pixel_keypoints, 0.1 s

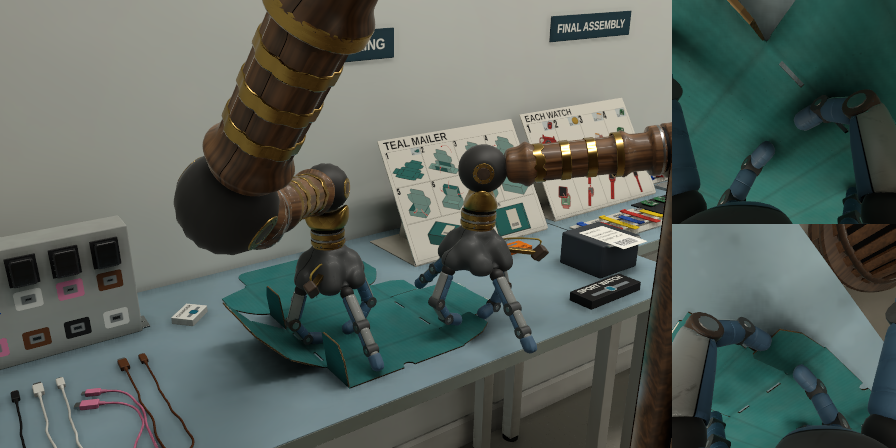R 242 175 1173, -2 95 31, -86 14 -48, 43, tips 0 -33 166, 146 0 158, 0 30 163, -146 0 157. L -5 206 1169, 5 95 32, -86 20 -46, 40, tips 0 30 163, 146 0 158, 0 -30 163, -146 0 157. Base. Camera 590, -4 -94 -34

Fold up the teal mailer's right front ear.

R631535489636624486615632492t500506497i500500500m499501501r500500500 L492583501476684497515665505t500512508i501500499m500490507r500500500 B500500500
